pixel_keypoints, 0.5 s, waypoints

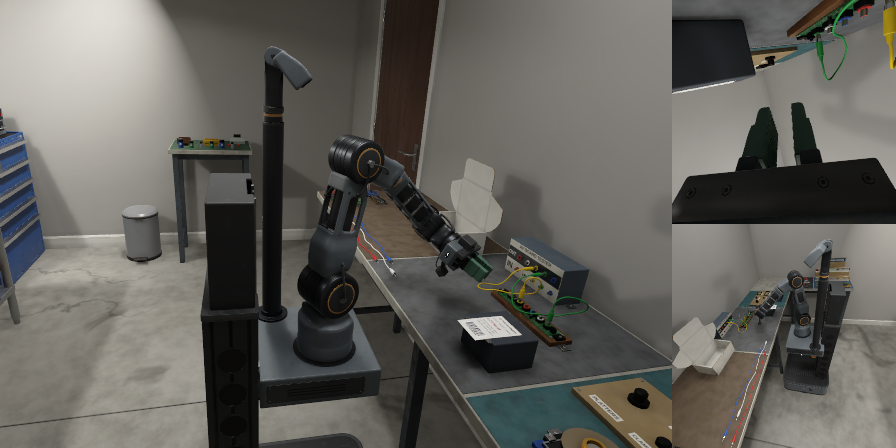R 373 123 1087, 63 63 -45, 71 -23 67, 18. Base. Camera 598, 6 -94 -35

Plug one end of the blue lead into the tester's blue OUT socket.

R599493558596550568610550546 B500500500
